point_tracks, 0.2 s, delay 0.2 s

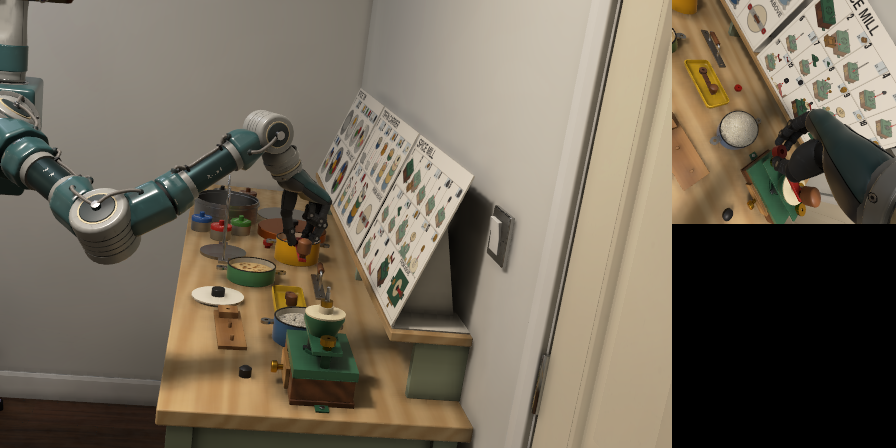R -67 27 1612, -12 98 16, 80 0 60, 14, tips 15 31 124, 24 61 125, 6 60 125, -10 43 56, -22 42 51. Camera 676, 13 -96 -25
0: (306.4, 173.9, 1.593)
1: (291.2, 237.6, 1.602)
2: (306.3, 237.5, 1.622)
3: (0.015, 0.031, 0.124)
4: (0.024, 0.061, 0.125)
5: (0.006, 0.060, 0.125)
6: (-0.010, 0.043, 0.056)
7: (-0.022, 0.042, 0.051)

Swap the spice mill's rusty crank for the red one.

0: (331.7, 190.8, 1.516)
1: (319.3, 257.8, 1.527)
2: (328.4, 257.6, 1.539)
3: (0.016, 0.045, 0.120)
4: (0.023, 0.055, 0.123)
5: (0.006, 0.052, 0.122)
7: (-0.021, 0.042, 0.051)
